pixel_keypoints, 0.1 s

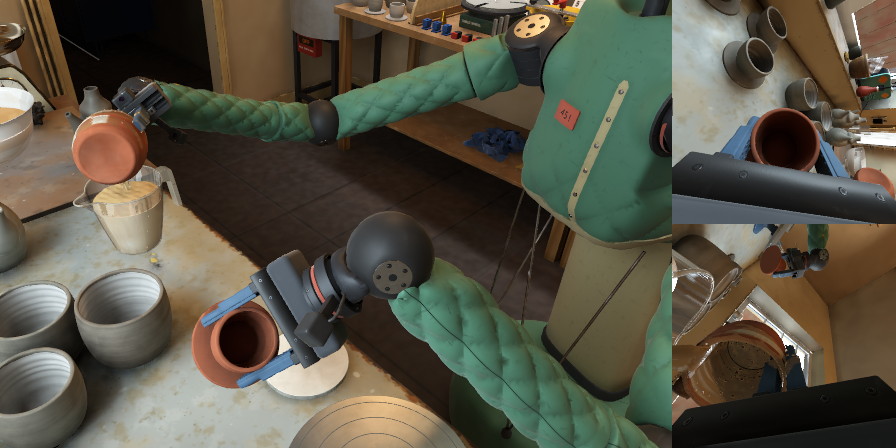R -320 -154 883, 26 40 -88, 79 -61 -4, 7. L -115 137 615, -81 51 28, -52 -86 4, 67. Base. Camera 629, 1 -81 -58

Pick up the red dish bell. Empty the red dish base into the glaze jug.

R305335507293354501302341501 L504621472392635467429718502 B500500500
